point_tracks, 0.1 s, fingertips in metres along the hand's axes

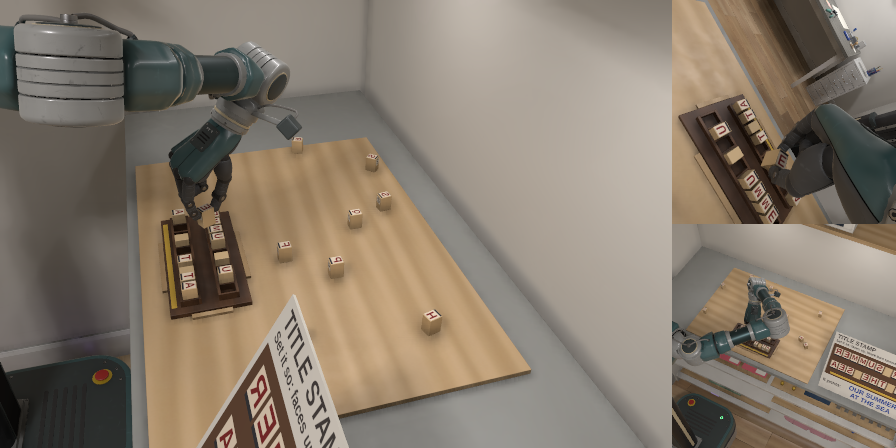R -203 -23 941, -12 74 67, -74 38 -55, 9, tips 15 29 124, 16 61 126, 7 45 63, -10 42 56, -22 42 51. Base. Camera 643, 1 -82 -58
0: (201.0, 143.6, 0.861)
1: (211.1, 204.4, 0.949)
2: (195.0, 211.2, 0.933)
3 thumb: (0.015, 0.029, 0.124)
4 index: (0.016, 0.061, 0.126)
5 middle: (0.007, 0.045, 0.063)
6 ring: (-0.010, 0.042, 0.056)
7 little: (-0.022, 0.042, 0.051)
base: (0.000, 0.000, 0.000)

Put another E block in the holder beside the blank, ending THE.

0: (177.8, 150.9, 0.865)
1: (191.2, 211.1, 0.952)
2: (178.4, 214.0, 0.945)
3 thumb: (0.016, 0.044, 0.120)
4 index: (0.018, 0.047, 0.121)
6 ring: (-0.010, 0.043, 0.056)
7 little: (-0.021, 0.041, 0.051)
